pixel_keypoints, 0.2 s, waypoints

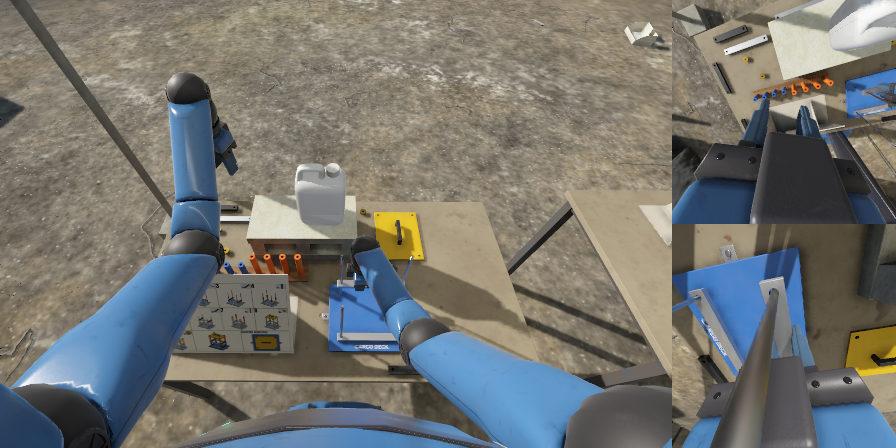R 77 196 998, -1 58 82, 0 -82 58, 23. L -290 -153 790, -1 46 89, 89 41 -20, 40. Base. Head 0 54. Camera 1039, 0 -58 -81

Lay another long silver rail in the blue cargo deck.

R524568526522596529522588516 L376376534 B501500501 E498499
